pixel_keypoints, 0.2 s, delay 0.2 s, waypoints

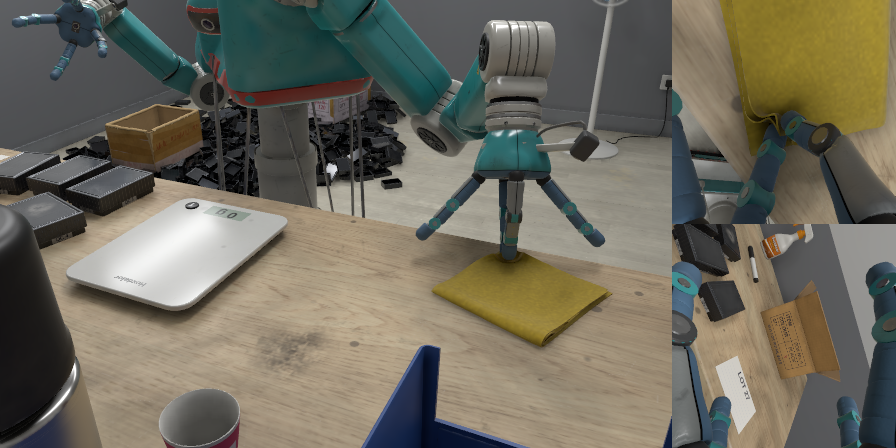R -483 -327 1088, 0 55 -84, -93 -30 -20, 126, tips 0 -73 123, 72 0 123, 0 72 123, -72 0 123. L 192 24 690, -3 100 3, -11 2 -99, 0, tips 0 7 126, 95 0 110, 0 -6 128, -95 0 110. Camera 1263, -3 -89 -46

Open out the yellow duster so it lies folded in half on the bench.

R249194500 L675352473679517463674518465t500485491i493500506m500524488r507500506
